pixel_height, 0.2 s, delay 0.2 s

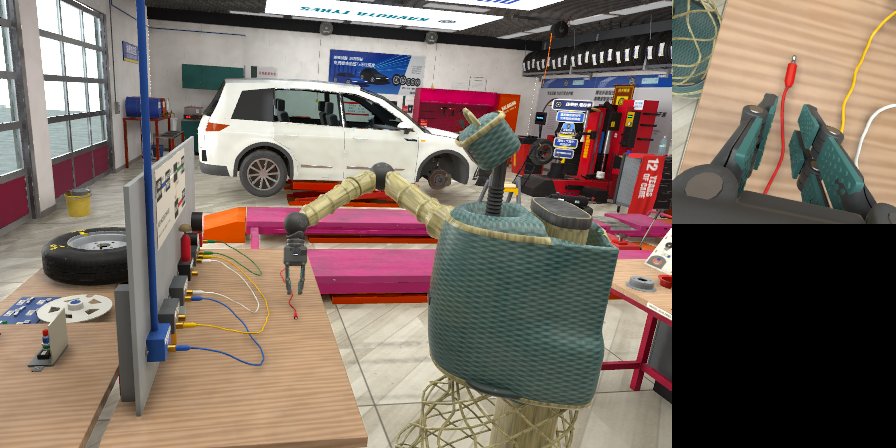R -105 655 1543, 5 90 -44, -99 0 -12, 25. Base. Camera 725, 2 26 97, 100 -6 0

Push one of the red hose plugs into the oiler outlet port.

R295289068500497499500 B500500500
